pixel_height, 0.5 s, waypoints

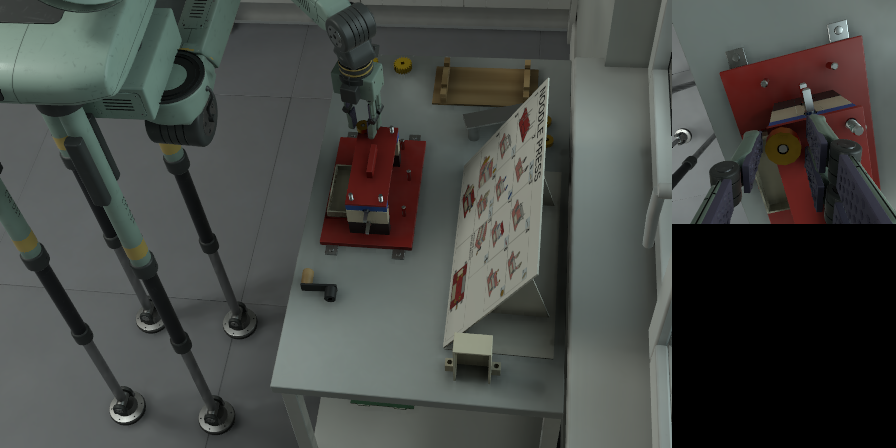R -100 1428 1304, 0 100 0, 92 0 -39, 33. Base. Camera 1560, -9 80 59, 99 11 0

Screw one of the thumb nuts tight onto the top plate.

R362121132500416500482 B500500500
